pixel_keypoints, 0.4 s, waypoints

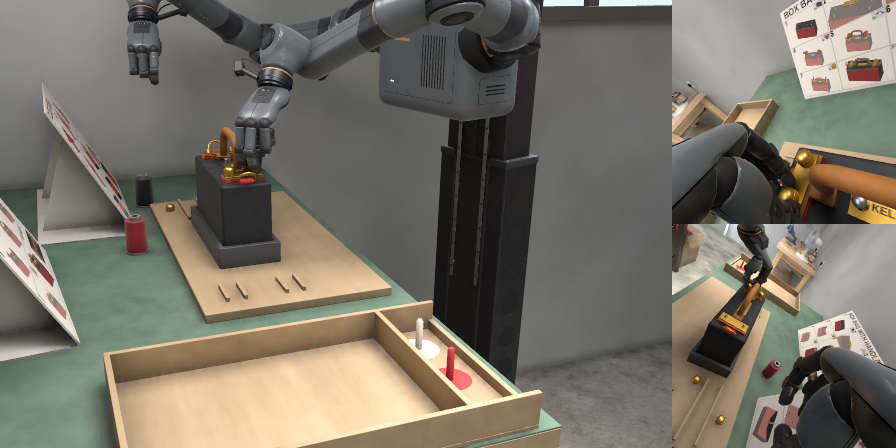R -403 -306 1621, -1 95 32, 12 32 -94, 9, tips 17 29 107, 25 64 109, 6 44 75, -13 40 67. L -147 -111 1331, -1 95 32, 30 -30 90, 11, tips 17 -34 123, 25 -62 124, 6 -62 124, -13 -40 62. Base. Camera 519, 1 -95 -32

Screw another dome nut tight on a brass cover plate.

R313206501317289502316292499t500500501i500500500m500500500r500500500 L416307500422406493412407506t503479492i499512496m500509496r500499497 B500500500
